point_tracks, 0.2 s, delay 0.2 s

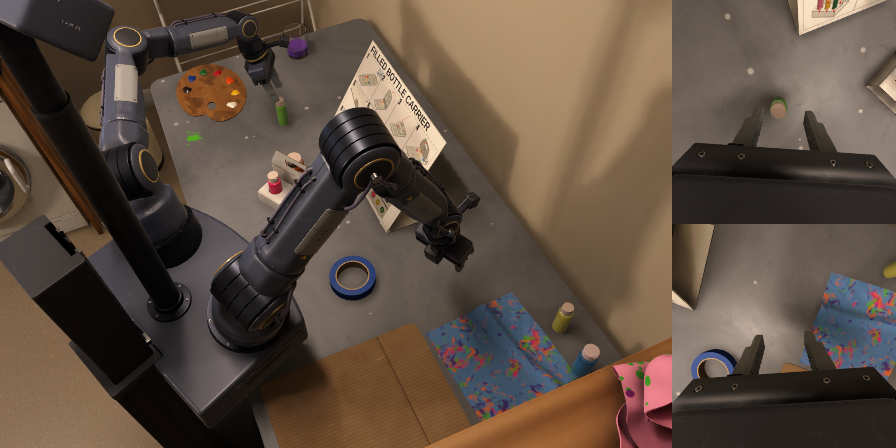R 239 74 1280, 24 42 87, 73 51 -45, 51. L -170 -379 1701, 33 58 74, -7 80 -60, 51. Base. Camera 1250, -8 -60 -80
0: (441.9, 234.9, 1.175)
1: (433.3, 248.7, 1.296)
2: (460.5, 266.5, 1.264)
10: (257.3, 56.4, 1.612)
11: (273.5, 98.3, 1.680)
12: (276.8, 81.5, 1.723)
base: (0.000, 0.000, 0.000)

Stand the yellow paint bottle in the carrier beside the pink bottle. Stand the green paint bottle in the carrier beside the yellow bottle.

0: (494.9, 249.2, 1.161)
1: (482.3, 261.8, 1.282)
2: (510.4, 280.6, 1.249)
10: (257.0, 55.5, 1.616)
11: (273.0, 97.3, 1.685)
12: (276.5, 80.6, 1.727)
